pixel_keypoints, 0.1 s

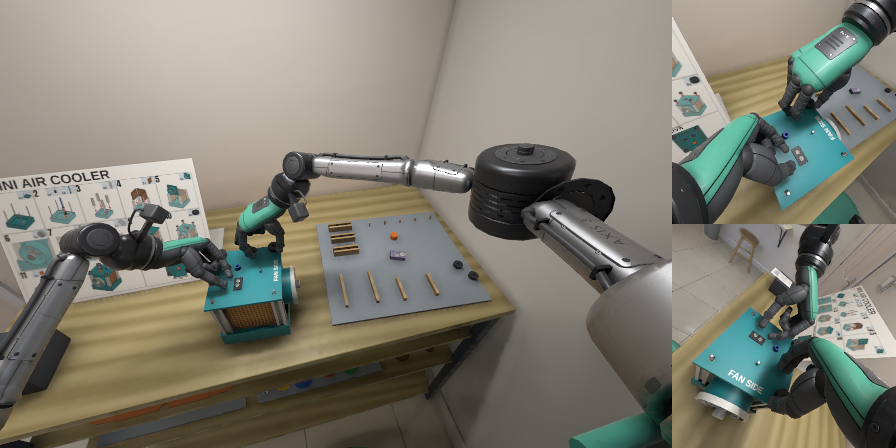R -162 58 594, -1 74 67, -98 11 -14, 42, tips 14 14 125, 24 70 126, 6 70 125, -10 40 66, -22 39 59. L -229 111 546, 59 72 36, -3 46 -89, 5, tips 15 -32 124, 16 -60 124, 6 -44 74, -10 -40 66, -22 -39 59. Base. Head -14 41. Camera 616, 0 -74 -67

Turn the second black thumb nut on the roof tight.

R408469528430529522408533524t503512499m500500500r500500500l500499499 L346526525386596505394578531t500500500i492468501m499500500r500500499l501500500 B500500500 E500500
